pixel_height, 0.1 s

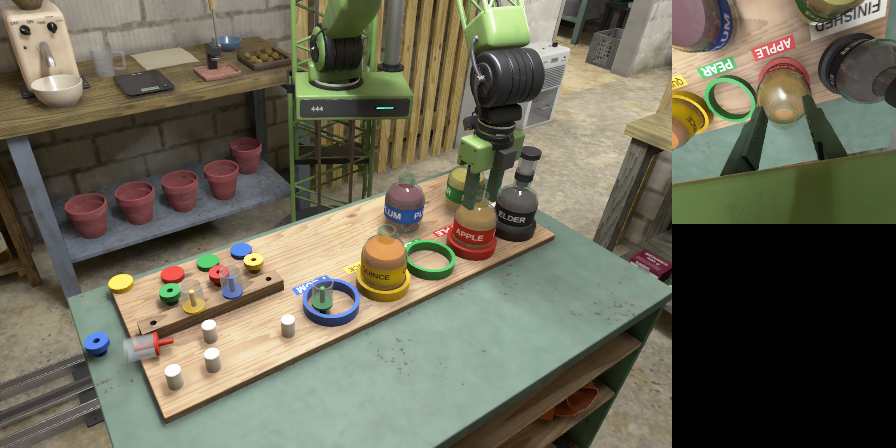R 282 521 821, 0 100 1, 86 -1 51, 46. Base. Camera 638, 1 58 82, 100 -2 0

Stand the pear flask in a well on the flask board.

R479197126 B500500500
